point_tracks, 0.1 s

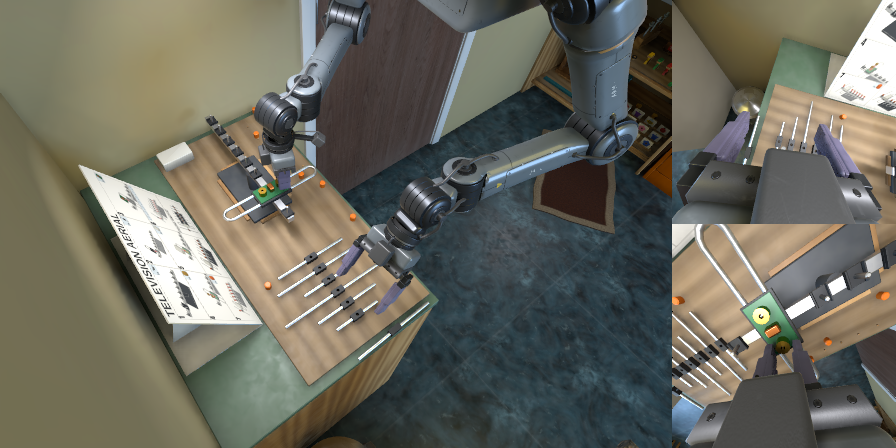R -129 -109 1043, -4 54 84, -28 -81 51, 25. L 51 123 825, -50 77 39, -68 -63 37, 94. Base. Camera 967, 4 -54 -84
0: (278.3, 143.8, 0.942)
1: (283.9, 185.2, 1.031)
2: (279.8, 171.0, 1.054)
10: (396.3, 239.8, 0.778)
11: (341.3, 267.2, 0.847)
12: (383.0, 307.9, 0.804)
base: (0.000, 0.000, 0.000)

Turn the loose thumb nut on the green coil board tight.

0: (277.3, 142.2, 0.944)
1: (286.8, 182.2, 1.036)
2: (275.2, 171.0, 1.053)
10: (396.4, 239.8, 0.778)
11: (341.4, 267.3, 0.847)
12: (383.1, 307.9, 0.804)
